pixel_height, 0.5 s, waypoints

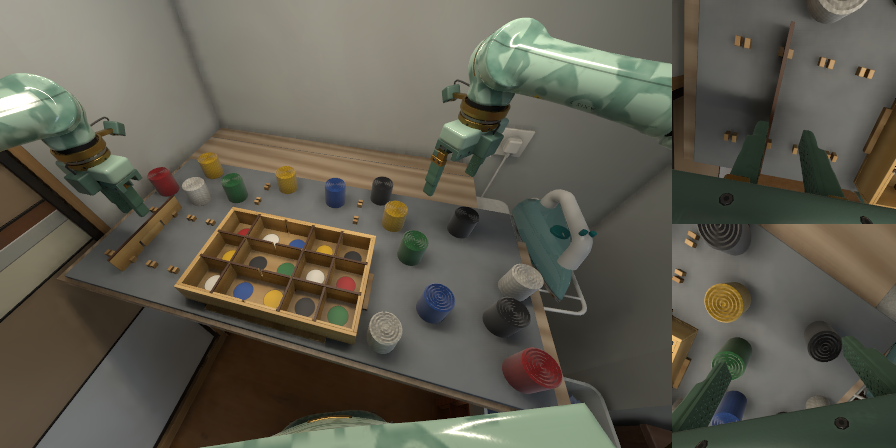R 233 324 395, -1 100 -1, 86 1 50, 110. L -425 376 363, 0 100 -1, 97 0 -25, 32. Base. Camera 491, 0 76 65, 100 0 0

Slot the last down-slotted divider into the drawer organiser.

R451178168 L127206113501500501500
